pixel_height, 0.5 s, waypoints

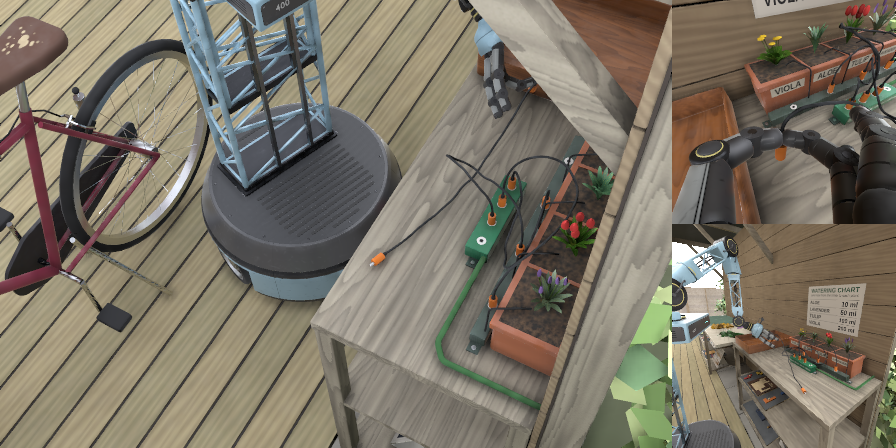R 316 1372 1247, 52 46 -72, -84 12 -53, 0, tips 0 -13 158, 30 94 176, 0 6 161, -30 94 176. Camera 1506, -7 83 55, 100 8 0

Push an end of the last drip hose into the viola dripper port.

R566119108456480502500t500510494i500508496m500483489r500508496
